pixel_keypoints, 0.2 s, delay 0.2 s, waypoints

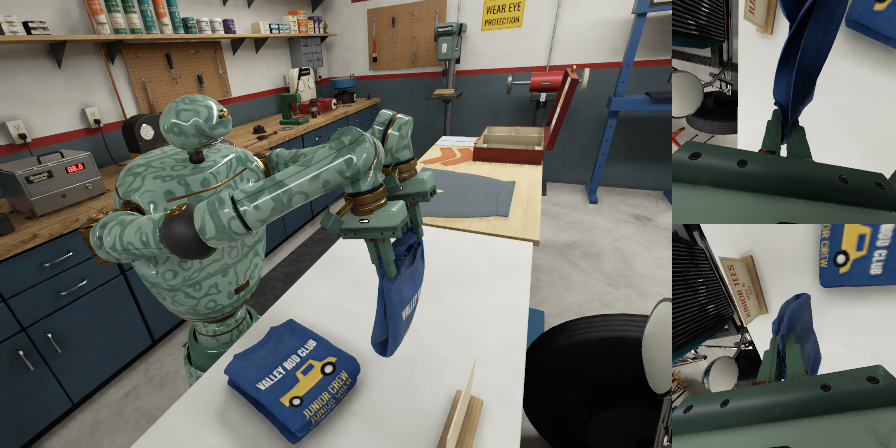R 88 81 599, 28 90 32, -80 4 59, 7. L 164 18 705, 28 91 31, -80 5 60, 8. Base. Camera 631, -8 -89 -45

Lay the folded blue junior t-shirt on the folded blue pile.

R532473501555566504543566498 L564429502572511499581510504 B464439426
